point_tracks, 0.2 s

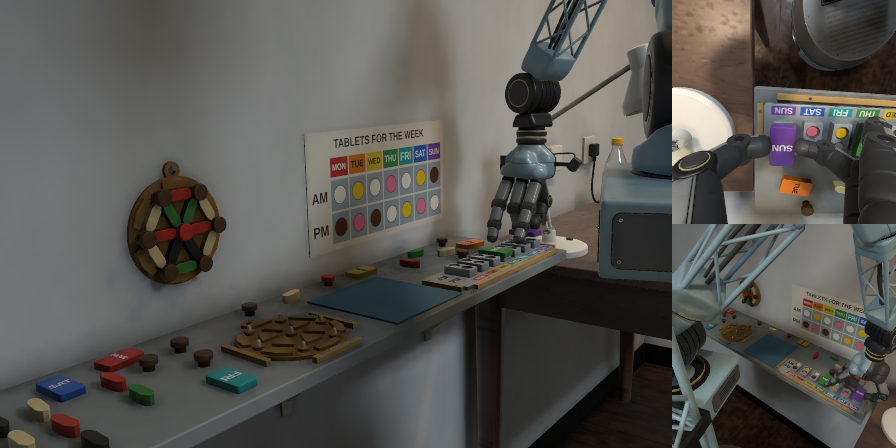R 399 11 1416, 2 99 15, -64 13 -75, 25, tips 0 -27 158, 30 109 169, 0 22 161, -30 100 173. Camera 340, -4 -98 -19
0: (529.0, 170.2, 1.397)
1: (532.0, 226.7, 1.433)
2: (522.6, 229.6, 1.399)
3: (0.000, -0.027, 0.158)
4: (0.030, 0.109, 0.169)
5: (0.000, 0.022, 0.161)
6: (-0.030, 0.100, 0.173)

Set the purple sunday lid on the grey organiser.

0: (528.7, 172.2, 1.395)
1: (530.8, 228.8, 1.427)
2: (524.3, 231.1, 1.404)
3: (0.000, -0.023, 0.157)
4: (0.030, 0.112, 0.167)
5: (0.000, 0.017, 0.159)
6: (-0.030, 0.103, 0.172)
